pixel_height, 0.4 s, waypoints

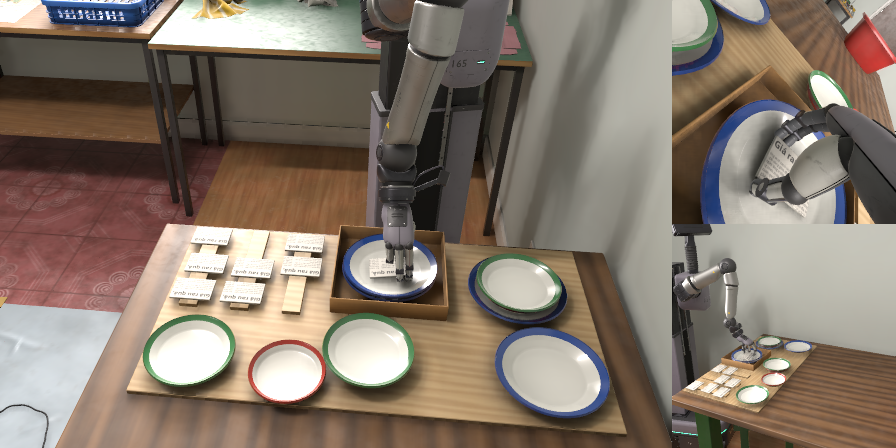R 129 755 831, 9 100 0, -10 0 -100, 48, tips 12 8 105, 20 68 106, 5 69 106, -8 34 52. Base. Camera 796, 0 62 78, 100 -1 0

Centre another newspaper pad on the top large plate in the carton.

R403265038500500500506t500496500i500503500m500503500r500500500
